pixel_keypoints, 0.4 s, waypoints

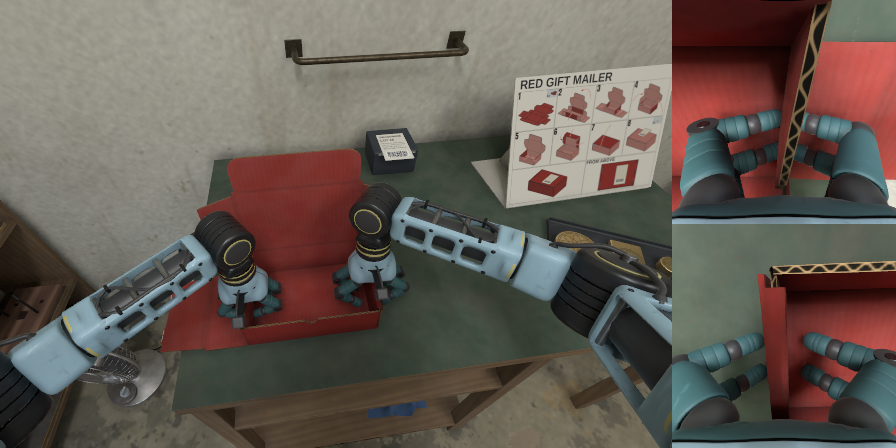R 65 148 653, 1 77 63, -99 8 -8, 33, tips 19 -25 109, 19 25 109, -19 25 109, -19 -25 109. L -162 170 653, 1 67 75, -99 10 -8, 0, tips 19 5 107, 19 -7 107, -19 -5 107, -19 8 107. Base. Camera 593, 0 -67 -74

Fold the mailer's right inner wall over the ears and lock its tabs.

R535543497553606496510613491t500483520i500516521m500516521r500483521 L404577499411627499424625500t500501500i500498500m500499501r500502500 B500500500
